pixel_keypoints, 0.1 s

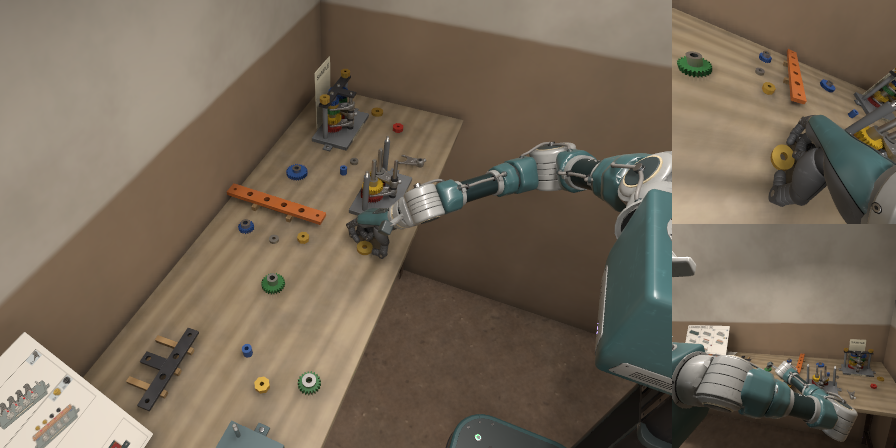R 71 60 1192, -15 77 63, -73 -51 45, 26, tips 16 18 106, 16 75 107, 6 44 74, -10 40 66, -21 39 60. Base. Camera 924, 0 -67 -74

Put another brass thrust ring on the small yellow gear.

R538479502536545500520528503t500500501i500500500m500500500r500500500l500500500 B500500500
